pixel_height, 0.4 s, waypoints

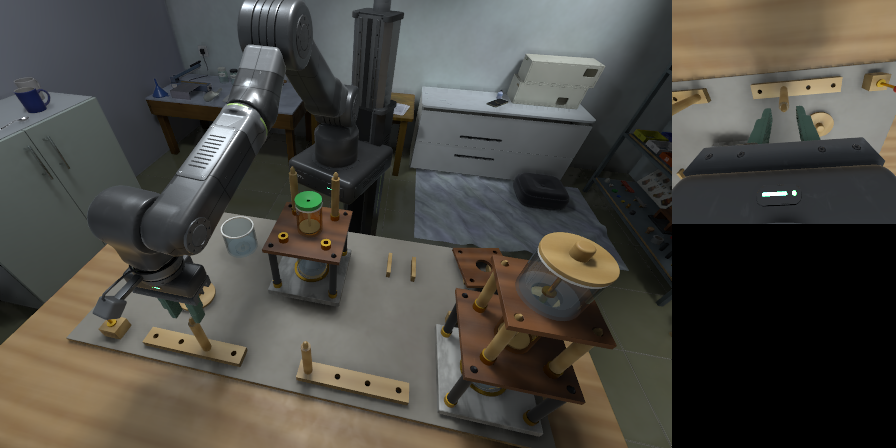R -258 492 299, 0 100 0, -98 0 20, 34. Base. Camera 655, 1 67 74, 100 -2 0

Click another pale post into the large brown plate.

R200336072 B500500500
